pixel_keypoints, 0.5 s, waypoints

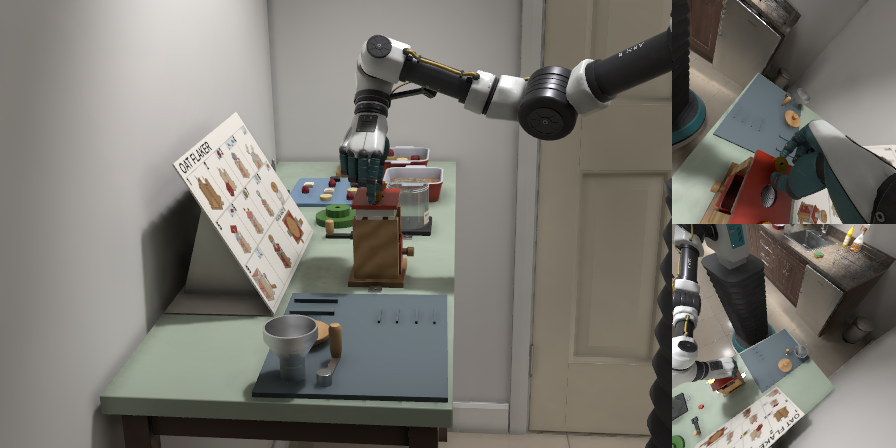R 67 -54 1532, 4 95 32, -25 31 -91, 12, tips 15 28 125, 15 66 125, 6 44 74, -10 40 66, -21 39 60. Base. Camera 609, -4 -95 -32

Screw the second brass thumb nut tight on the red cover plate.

R536352501543451495533454507t501517495i503482495m500500495r500500495l501501495 B500500500
